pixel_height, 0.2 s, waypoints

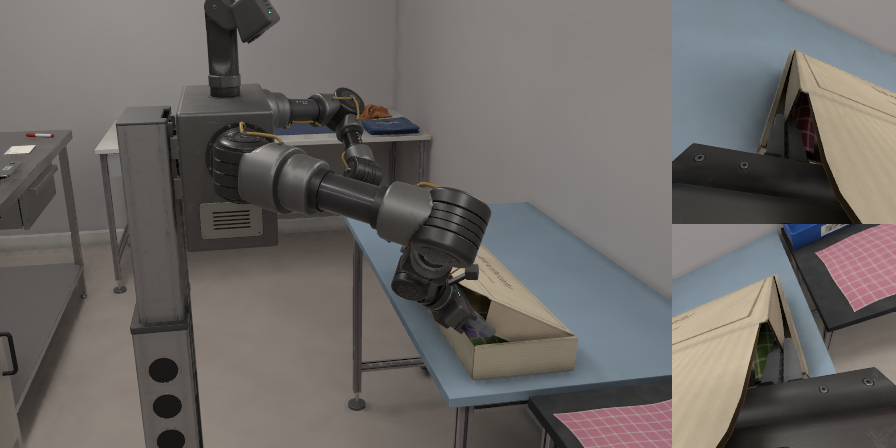R 306 667 1218, 77 63 14, 10 10 -99, 2. L 223 670 1699, 77 63 13, 24 -10 -96, 2. Base. Camera 776, 0 34 94, 100 1 0

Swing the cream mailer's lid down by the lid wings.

R486329106499500501510 L418243105500500501502 B500500500
